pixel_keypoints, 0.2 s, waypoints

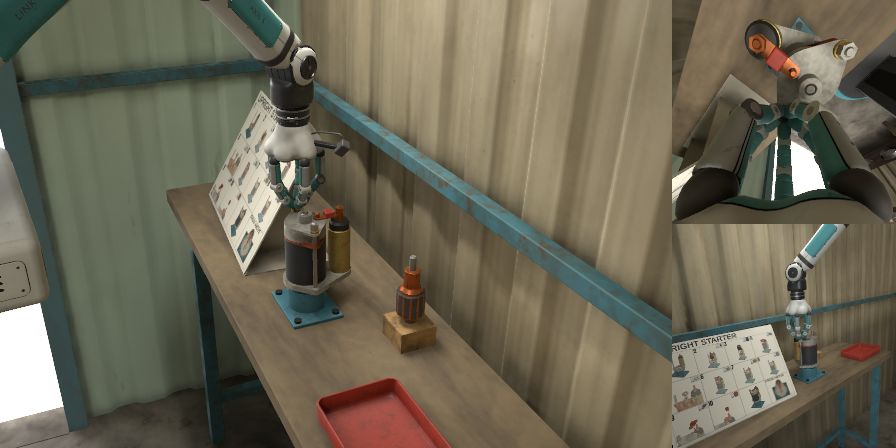R -75 -47 1302, 0 89 46, -99 7 -13, 8, tips 0 -12 146, 11 -4 146, 7 9 146, -7 10 146, -13 -4 146. Camera 757, 0 -89 -45

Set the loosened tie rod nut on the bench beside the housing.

R457362497464453496453455497t500513492i481504488m488483487r510483487l519507488
